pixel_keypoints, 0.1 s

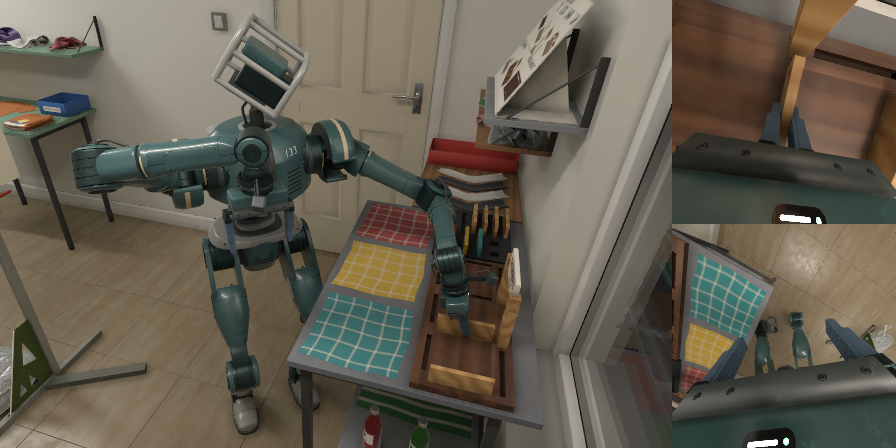R -156 34 948, -2 85 52, -91 20 -36, 110. L 332 264 1152, 31 86 41, -29 50 -82, 11. Base. Camera 1629, 2 -85 -52

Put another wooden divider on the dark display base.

R421447500 L619599502628658506629651498 B500500500
